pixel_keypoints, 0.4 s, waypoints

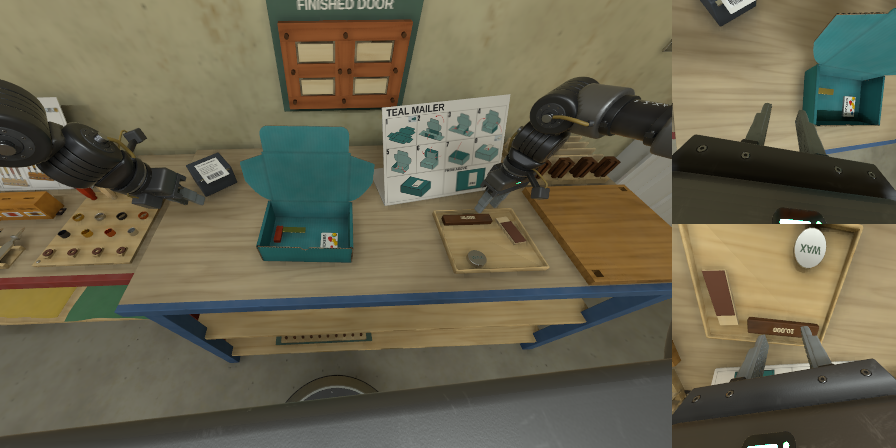R 421 -52 691, -4 60 80, -92 29 -27, 47. L -333 -56 570, 24 22 95, 97 3 -25, 35. Base. Camera 623, 0 -62 -78

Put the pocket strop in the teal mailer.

R707438560690482543670486558 L304432501 B500500500
